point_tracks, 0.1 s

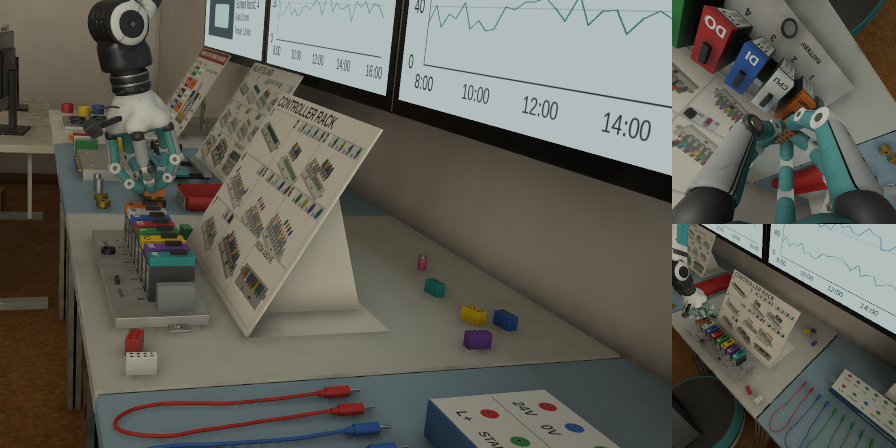R -295 -66 1291, 12 93 36, -14 -34 93, 16, tips 0 -11 146, 17 -6 144, 9 14 144, -9 18 145, -13 -8 142. Base. Camera 1160, 9 -97 -24
0: (135.4, 108.8, 1.248)
1: (150.0, 185.4, 1.274)
2: (151.5, 178.8, 1.308)
3: (0.000, -0.011, 0.146)
4: (0.017, -0.006, 0.144)
5: (0.009, 0.014, 0.144)
6: (-0.009, 0.018, 0.145)
7: (-0.013, -0.008, 0.142)
base: (0.000, 0.000, 0.000)

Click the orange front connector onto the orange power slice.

0: (136.8, 109.9, 1.248)
1: (151.0, 185.1, 1.281)
2: (151.9, 181.4, 1.300)
3: (0.000, 0.003, 0.137)
4: (0.002, 0.000, 0.135)
5: (0.003, -0.003, 0.134)
6: (-0.003, -0.001, 0.136)
7: (-0.006, 0.002, 0.137)
